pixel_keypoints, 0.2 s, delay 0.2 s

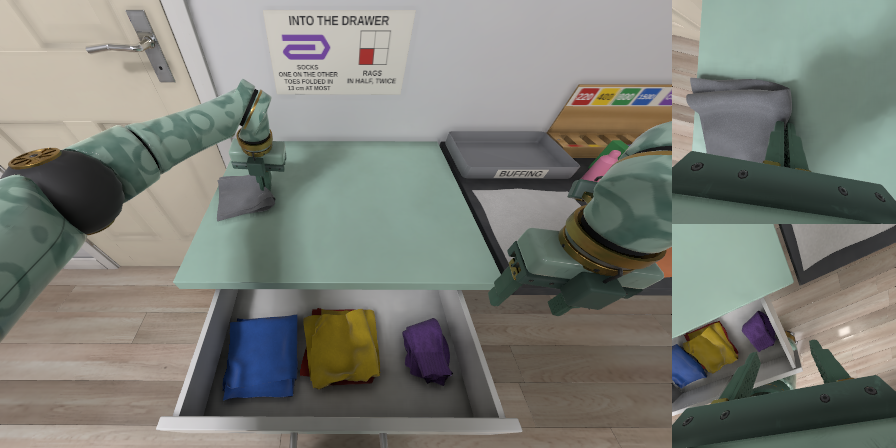R 263 106 351, 0 66 75, 98 13 -12, 69. L -176 -98 637, -8 54 84, 100 5 6, 3. Base. Head 0 49. Camera 1192, 0 -66 -75

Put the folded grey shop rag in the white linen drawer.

R754536500655605500724621500 L425382489439441490426439492 B500500500
